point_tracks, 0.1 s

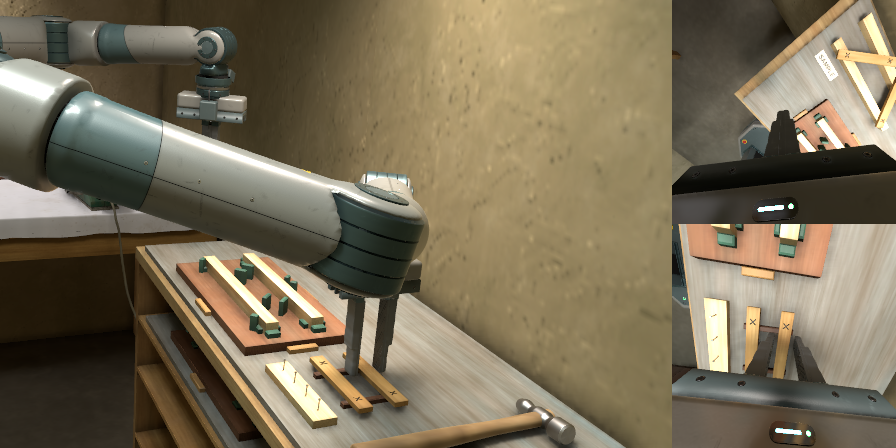R 44 209 1237, -9 95 28, 89 -5 45, 36. L -254 -93 1651, -9 95 29, 99 10 -3, 0. Base. Camera 582, 9 -95 -29
0: (373.1, 288.2, 1.203)
1: (348.1, 365.2, 1.224)
2: (380.9, 360.6, 1.249)
10: (210.7, 117.0, 1.616)
11: (212.9, 177.0, 1.651)
12: (203.0, 176.0, 1.651)
base: (0.000, 0.000, 0.000)

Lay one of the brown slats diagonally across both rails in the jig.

0: (373.0, 288.0, 1.203)
1: (358.7, 363.5, 1.232)
2: (370.4, 361.9, 1.241)
10: (210.7, 117.1, 1.616)
11: (213.0, 177.0, 1.651)
12: (203.1, 176.0, 1.651)
